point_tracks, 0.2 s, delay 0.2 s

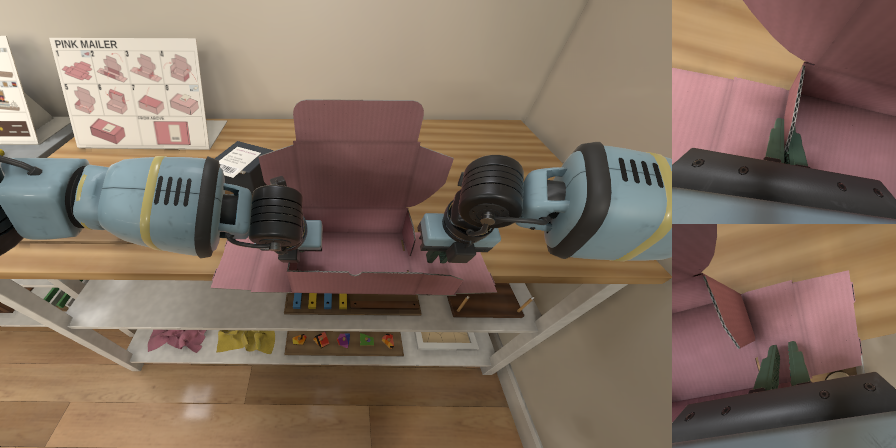R 196 63 527, 0 49 87, 100 2 -1, 14. L -80 47 572, 1 27 96, 100 1 -1, 3. Base. Head 0 47. Camera 468, 0 -68 -73
0: (461.5, 225.1, 0.423)
1: (427.6, 255.1, 0.527)
2: (445.2, 255.5, 0.527)
10: (287.1, 231.7, 0.457)
11: (302.4, 245.6, 0.572)
12: (291.7, 245.4, 0.573)
base: (0.000, 0.000, 0.000)
head: (-0.001, 0.821)

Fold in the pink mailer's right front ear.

0: (508.0, 241.4, 0.396)
1: (465.5, 278.9, 0.490)
2: (484.6, 279.3, 0.490)
10: (286.6, 238.0, 0.468)
11: (300.5, 250.7, 0.583)
12: (291.2, 250.5, 0.584)
head: (-0.002, 0.819)
